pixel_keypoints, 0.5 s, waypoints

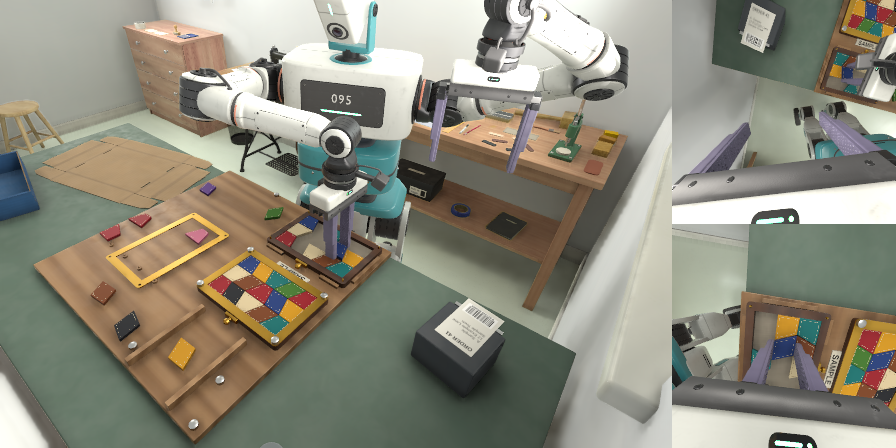R 5 50 857, -2 79 61, -62 47 -62, 38. L 250 -120 724, -2 79 61, -96 -18 20, 128. Base. Camera 602, 2 -79 -61

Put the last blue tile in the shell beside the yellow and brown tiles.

R502465500511520505491545494 L650305499593393499675411498 B500500500
